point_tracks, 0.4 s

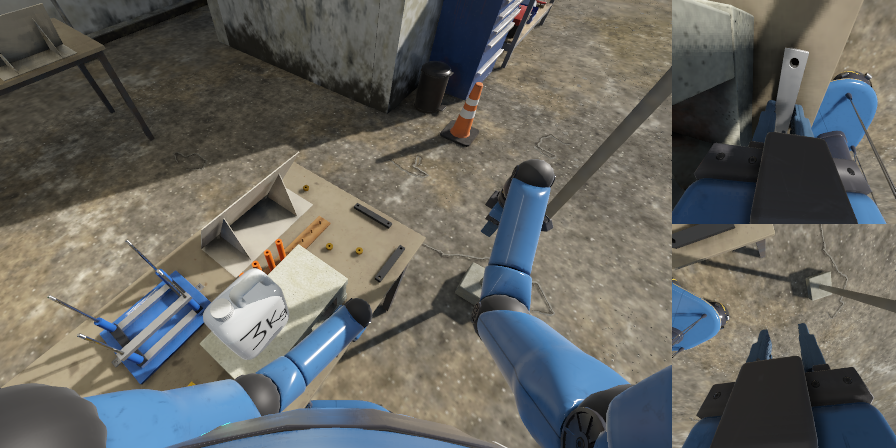R 435 4 845, 7 47 88, 68 -67 30, 40. L 18 328 948, -16 47 87, 77 61 -19, 25. Base. Head 0 54. Camera 980, 0 -58 -81
0: (510.2, 201.5, 0.739)
1: (485.4, 231.6, 0.835)
2: (496.8, 217.1, 0.854)
10: (348.1, 320.6, 0.844)
11: (346.2, 332.9, 0.944)
12: (335.1, 323.2, 0.953)
base: (0.000, 0.000, 0.000)
head: (0.001, 0.948)

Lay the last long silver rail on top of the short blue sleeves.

0: (510.2, 201.5, 0.739)
1: (485.4, 231.6, 0.836)
2: (496.8, 217.1, 0.854)
10: (349.0, 321.8, 0.843)
11: (348.9, 335.6, 0.942)
12: (334.2, 322.7, 0.953)
